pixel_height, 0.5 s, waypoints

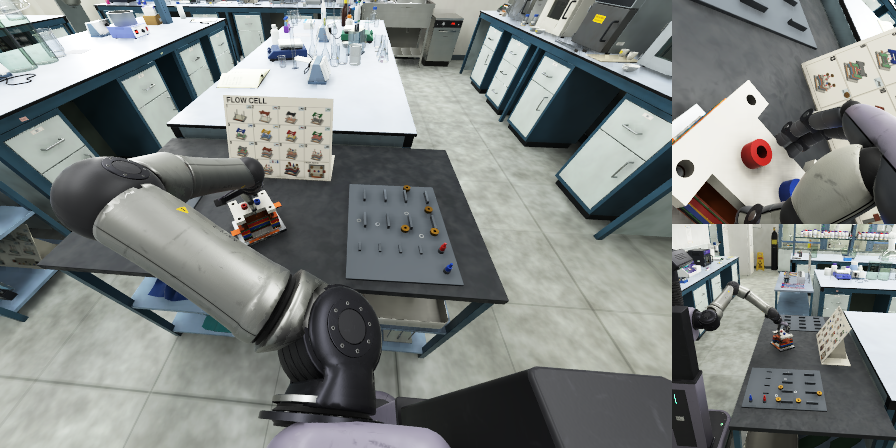R -260 497 512, 0 100 1, -52 0 86, 50, tips 13 8 105, 20 71 106, 6 71 105, -8 36 46. Base. Head -86 49. Camera 604, 0 75 66, 100 0 0

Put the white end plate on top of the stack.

R252208088500501500485t502525496i499487499m499487497r500499501 B500500500 E500500
